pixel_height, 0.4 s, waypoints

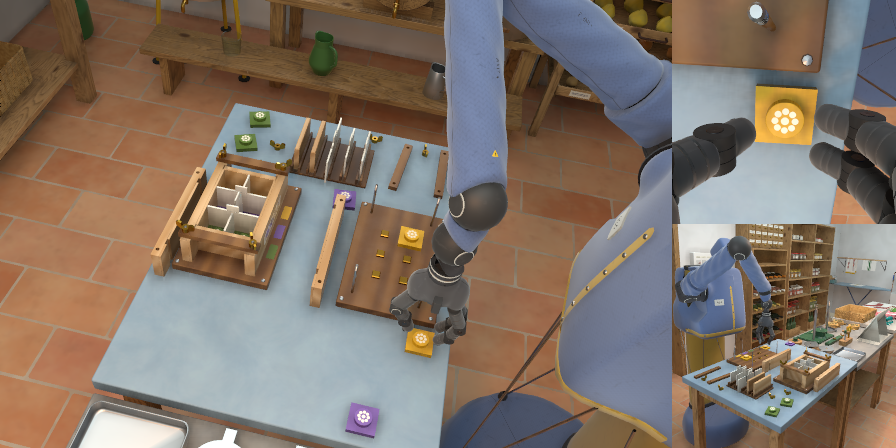R 270 1067 678, 0 100 0, 98 0 -21, 40, tips 0 -32 176, 15 31 178, -15 30 178. Base. Camera 1108, 7 75 66, 100 -9 0

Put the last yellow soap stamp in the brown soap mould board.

R421335011500500500499t500500500i500500500m500500500
